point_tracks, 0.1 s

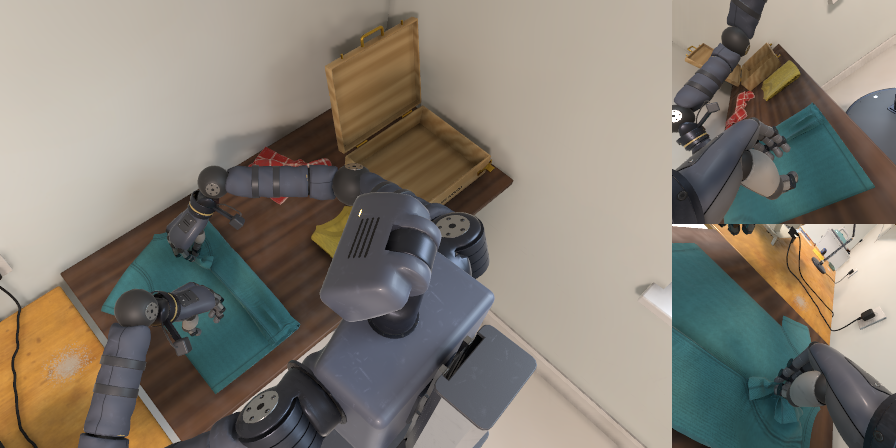R -349 74 1420, -7 50 86, -71 58 -39, 0, tips 15 41 125, 21 54 126, 3 50 127, -13 47 121, -27 49 109. L -273 209 1223, -3 56 83, -70 57 -42, 30, tips 15 -24 124, 21 -69 125, 4 -69 125, -13 -70 121, -28 -72 109. Base. Camera 1266, 4 -57 -82
0: (184.4, 229.1, 1.316)
1: (195.3, 250.9, 1.424)
2: (188.7, 255.8, 1.416)
3: (0.015, 0.041, 0.125)
4: (0.021, 0.054, 0.126)
5: (0.003, 0.050, 0.127)
6: (-0.013, 0.047, 0.121)
7: (-0.027, 0.049, 0.109)
10: (195.6, 296.4, 1.124)
11: (195.5, 330.4, 1.212)
12: (214.5, 314.9, 1.233)
13: (0.015, -0.024, 0.124)
14: (0.021, -0.069, 0.125)
15: (0.004, -0.069, 0.125)
16: (-0.013, -0.070, 0.121)
17: (-0.028, -0.072, 0.109)
base: (0.000, 0.000, 0.000)

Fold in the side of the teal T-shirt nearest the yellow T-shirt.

0: (177.8, 235.2, 1.302)
1: (192.4, 251.1, 1.416)
2: (186.0, 256.6, 1.410)
3: (0.020, 0.082, 0.102)
4: (0.019, 0.030, 0.114)
5: (0.005, 0.036, 0.119)
6: (-0.013, 0.048, 0.122)
10: (195.6, 296.3, 1.124)
11: (195.5, 330.3, 1.212)
12: (214.6, 314.9, 1.234)
16: (-0.012, -0.069, 0.122)
17: (-0.028, -0.071, 0.109)
